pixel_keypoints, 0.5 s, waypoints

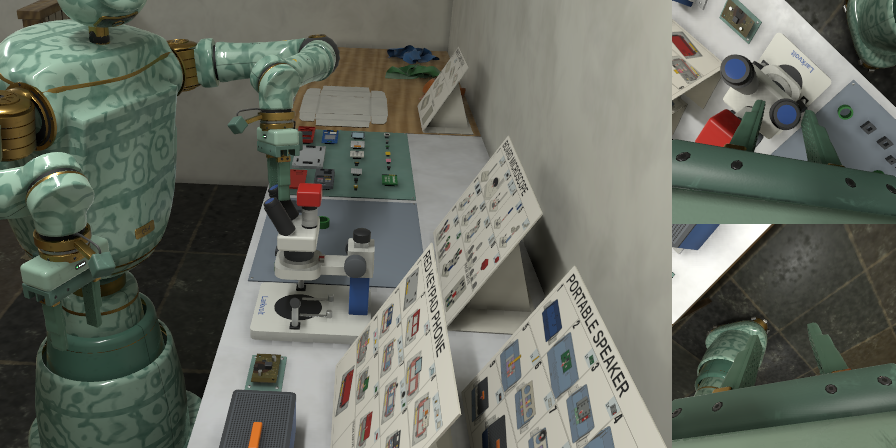R -354 143 1013, -3 90 44, -45 38 -81, 53. L -107 -61 1408, 2 98 22, -40 -19 90, 43. Base. Camera 826, 3 -90 -44

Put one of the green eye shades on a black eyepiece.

R230539500262634502221676498 L441320501437413500448419500
